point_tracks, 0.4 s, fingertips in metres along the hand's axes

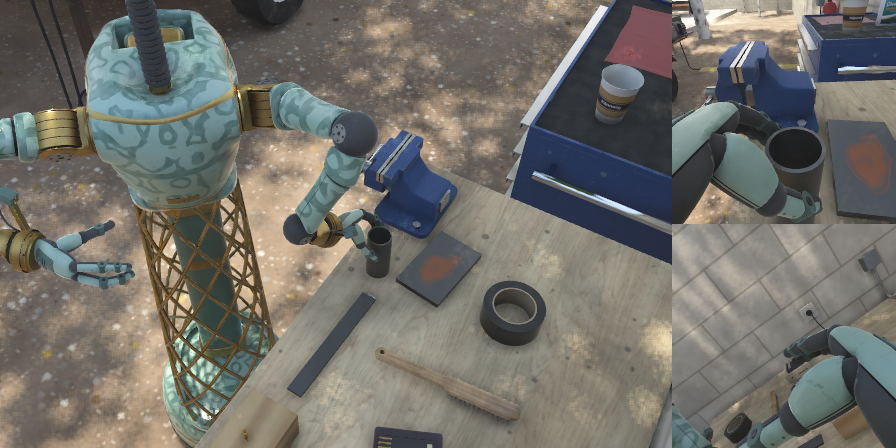R -325 35 1063, 89 -26 37, 44 65 -61, 81, tips 13 -10 103, 18 89 104, 3 90 105. L 80 36 1386, 66 59 47, -20 74 -64, 54, tips 13 -6 105, 18 -72 105, 4 -73 105. Camera 1159, 0 -65 -76
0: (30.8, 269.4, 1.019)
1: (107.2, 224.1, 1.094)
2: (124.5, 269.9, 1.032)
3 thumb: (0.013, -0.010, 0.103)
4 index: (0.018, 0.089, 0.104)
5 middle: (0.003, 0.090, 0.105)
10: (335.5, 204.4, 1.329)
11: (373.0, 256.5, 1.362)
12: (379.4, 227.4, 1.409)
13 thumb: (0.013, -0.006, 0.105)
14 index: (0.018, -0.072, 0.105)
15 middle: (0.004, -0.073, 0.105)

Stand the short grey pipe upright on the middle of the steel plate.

0: (30.9, 269.4, 1.019)
1: (107.3, 224.1, 1.094)
2: (124.7, 269.9, 1.032)
10: (335.5, 204.4, 1.329)
11: (374.1, 251.3, 1.370)
12: (378.3, 232.3, 1.401)
13 thumb: (0.014, -0.024, 0.103)
14 index: (0.018, -0.060, 0.105)
15 middle: (0.004, -0.066, 0.105)
